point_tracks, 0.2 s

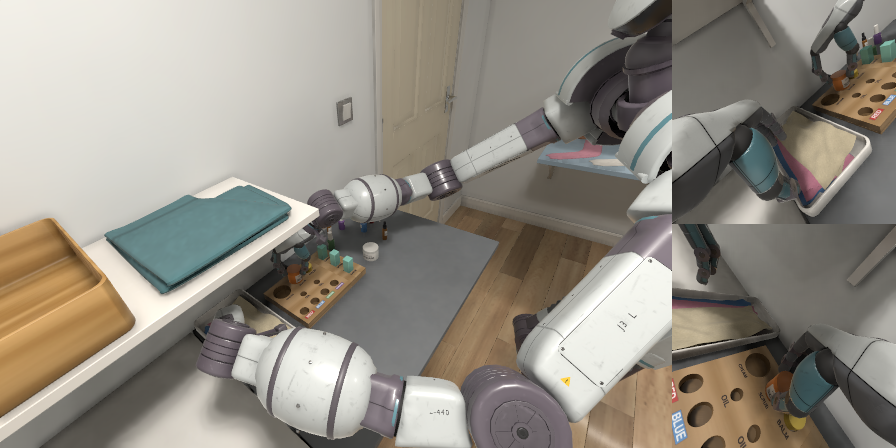R -139 148 1010, 4 82 57, -100 -2 10, 37, tips 22 27 153, 30 83 154, 6 86 155. L -233 294 777, -1 71 70, 52 61 -60, 74, tips 21 -10 153, 30 -105 155, 5 -105 154. Base. Camera 755, -9 -82 -57
0: (287.1, 239.4, 0.941)
1: (300.6, 269.1, 1.007)
2: (283.2, 268.6, 1.013)
3: (0.022, 0.027, 0.153)
4: (0.030, 0.083, 0.154)
5: (0.006, 0.086, 0.155)
10: (230.1, 317.4, 0.693)
11: (247.6, 358.0, 0.749)
12: (234.7, 326.2, 0.806)
13: (0.021, -0.010, 0.153)
14: (0.030, -0.105, 0.155)
15: (0.005, -0.105, 0.154)
base: (0.000, 0.000, 0.000)

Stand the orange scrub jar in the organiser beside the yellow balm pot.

0: (287.4, 240.7, 0.944)
1: (298.5, 270.2, 1.011)
2: (285.7, 269.8, 1.015)
3: (0.023, 0.043, 0.150)
4: (0.029, 0.075, 0.152)
5: (0.006, 0.080, 0.153)
10: (230.2, 317.4, 0.693)
11: (247.6, 358.0, 0.749)
12: (234.6, 326.1, 0.806)
